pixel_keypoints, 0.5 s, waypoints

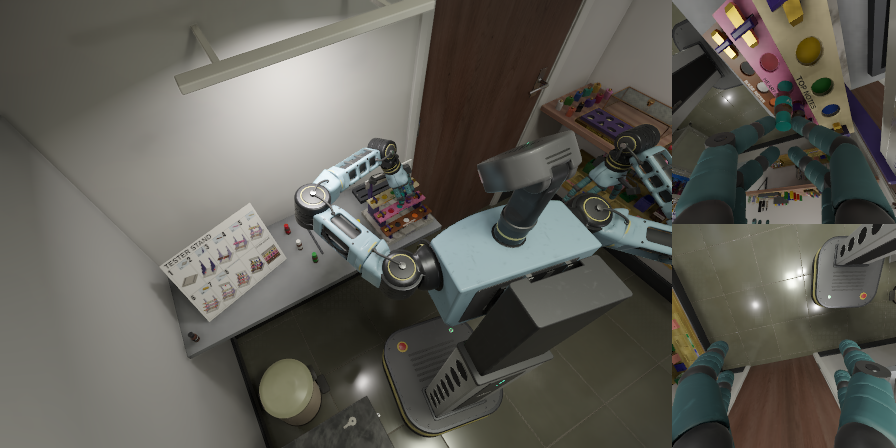R 774 -82 1031, 7 58 81, -96 27 -10, 112, tips 19 -66 131, 19 66 131, -19 66 131, -19 -66 131. L 245 -109 1168, 49 51 71, 0 -81 59, 14, tips 19 14 132, 19 -16 131, -19 -12 131, -19 12 131. Base. Camera 1061, -8 -58 -81

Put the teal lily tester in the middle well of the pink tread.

R774417500t500500500i500500500m500500500r500500500 L556425517568453514568461519m500500500r500500500 B500500500
